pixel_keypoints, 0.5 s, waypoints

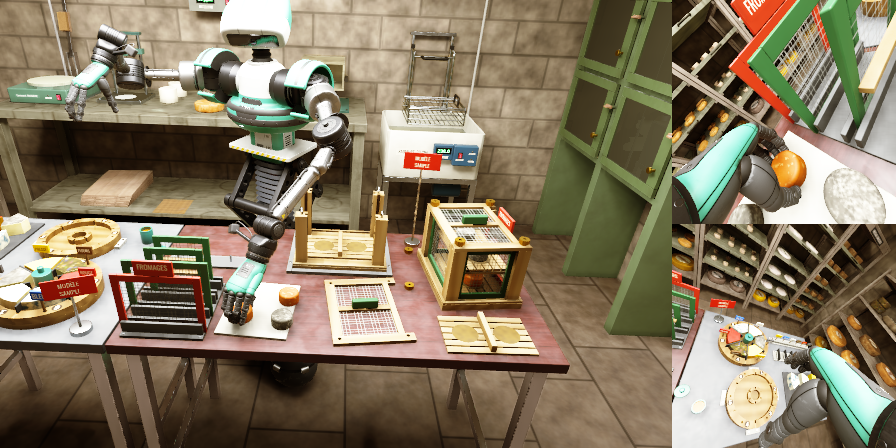R -690 -320 1309, -3 88 47, -52 38 -76, 96, tips 15 -12 123, 21 106 124, 4 106 125, -13 107 122, -28 104 102. L -239 217 1137, -3 88 47, 52 -39 76, 48, tips 15 -13 124, 21 -76 125, 4 -76 125, -13 -71 122, -28 -90 109. Base. Camera 766, 3 -88 -47

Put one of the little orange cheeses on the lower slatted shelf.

R253269500280328500243340500 L406552504416605498402620509t500488499i500508499m500505499r500502500l500500500 B500499500
